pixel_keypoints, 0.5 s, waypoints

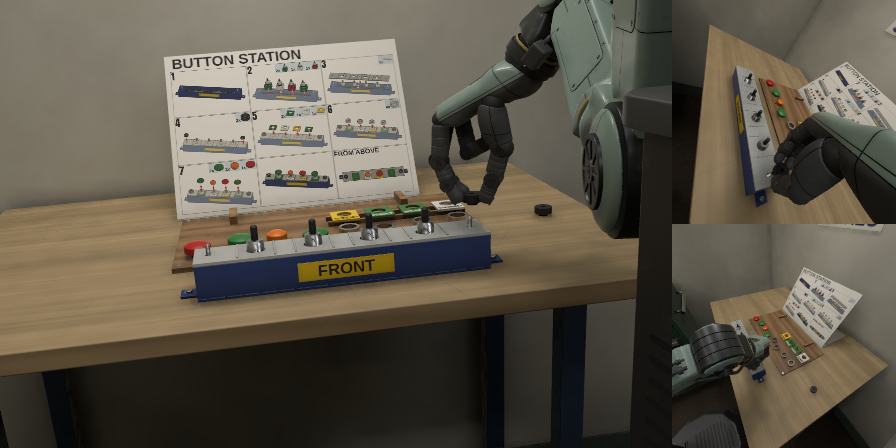R 173 -44 923, 8 95 30, -82 -11 56, 17, tips 20 38 149, 31 73 150, 8 75 150, -13 51 68. Base. Camera 331, -7 -95 -29

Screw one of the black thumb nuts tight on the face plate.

R629305499639448503622446494t501514496i499495498m499492497r500500500 B500500500
